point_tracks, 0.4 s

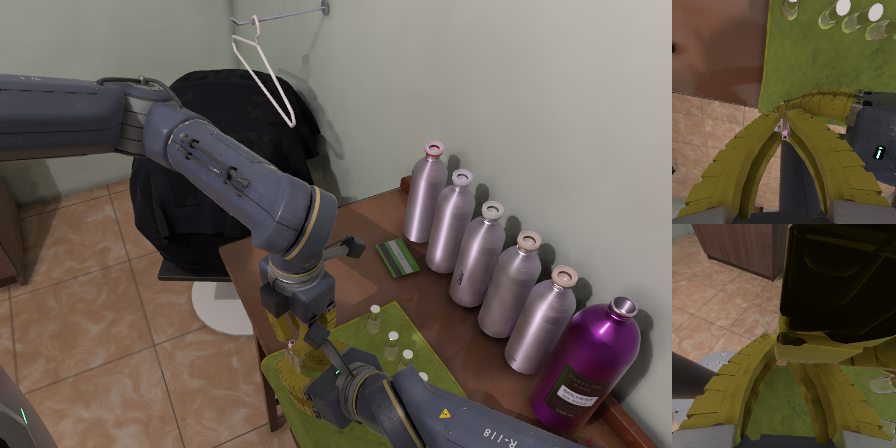R -63 206 794, -62 -3 79, 69 -50 52, 13. L -52 163 765, -2 71 71, 70 51 -49, 6. Camera 756, 2 -71 -71
0: (343.1, 383.7, 0.699)
1: (284.2, 369.0, 0.785)
2: (300.4, 354.8, 0.802)
10: (296.2, 284.6, 0.680)
11: (305.1, 342.9, 0.759)
12: (292.7, 331.5, 0.772)

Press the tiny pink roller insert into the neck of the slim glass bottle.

0: (343.1, 383.7, 0.700)
1: (286.6, 366.9, 0.788)
2: (298.1, 356.9, 0.800)
10: (296.1, 285.7, 0.682)
11: (308.3, 346.6, 0.757)
12: (289.7, 329.5, 0.776)
